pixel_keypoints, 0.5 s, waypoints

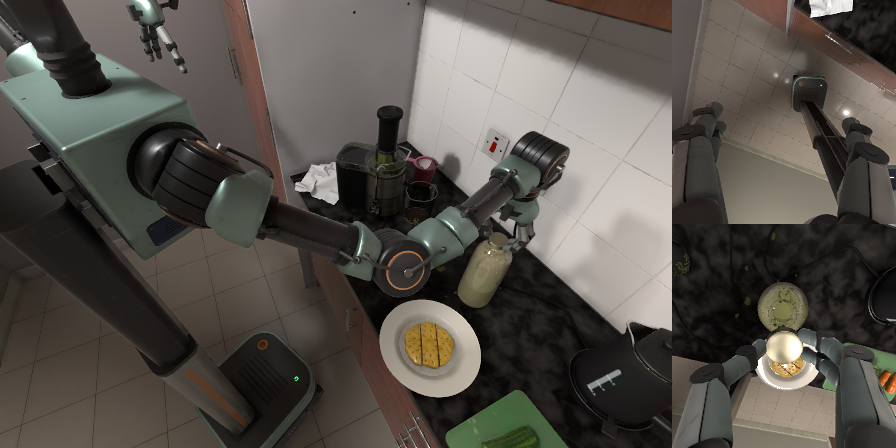R 379 32 746, 10 64 76, 67 52 -53, 33, tips 0 -27 145, 12 23 146, -12 25 146. L -446 -433 853, 4 68 73, 75 46 -47, 126, tips 0 75 145, 12 -74 147, -12 -74 147. Camera 1770, -4 -68 -73

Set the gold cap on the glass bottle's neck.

R677470529656512524671525536t500520494i500487496m500483495 L311177500346265500319247500
